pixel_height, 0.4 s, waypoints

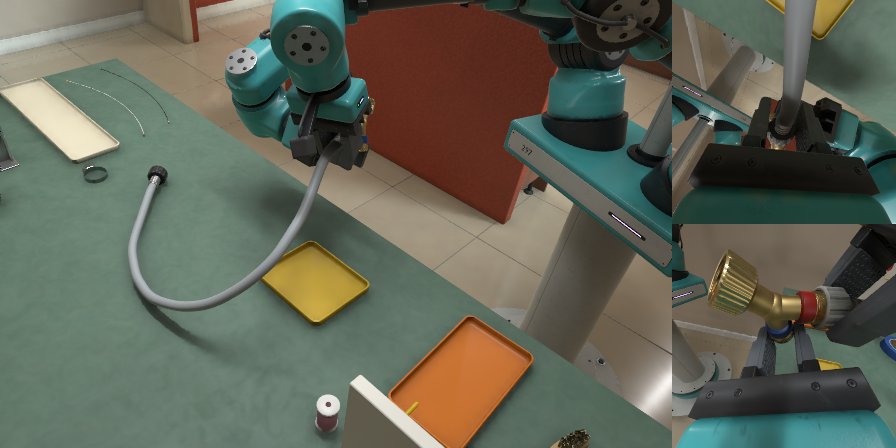R 55 445 701, 79 6 -61, -56 -33 -76, 25. L 31 403 659, 26 94 21, -87 14 47, 32. Camera 617, 4 64 77, 100 -6 0

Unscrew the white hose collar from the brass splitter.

R353154171500500500475 L339142215506500512513
